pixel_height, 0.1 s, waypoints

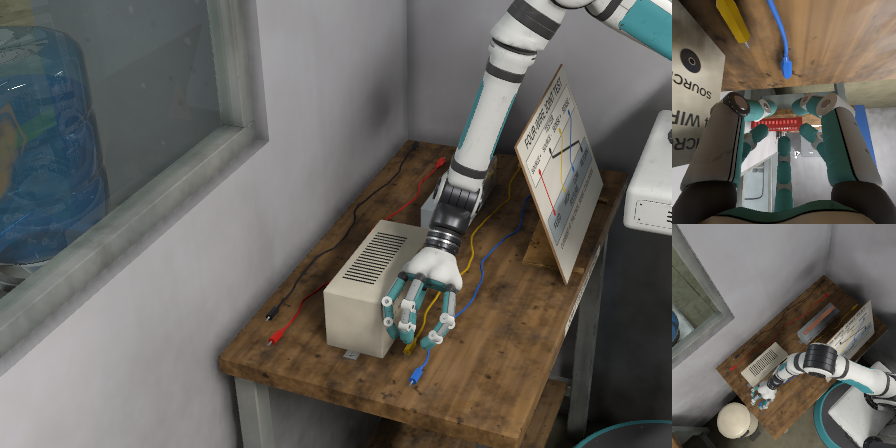R 81 980 1270, -35 71 -61, 19 -58 -79, 42, tips 0 -29 146, 27 -9 146, 17 23 147, -17 24 146, -28 -8 147. Base. Camera 1069, -2 51 86, 100 5 0

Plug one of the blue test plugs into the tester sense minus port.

R412347069496495498501t500499500i500500500m500500499r500500500l499500500 B501501500
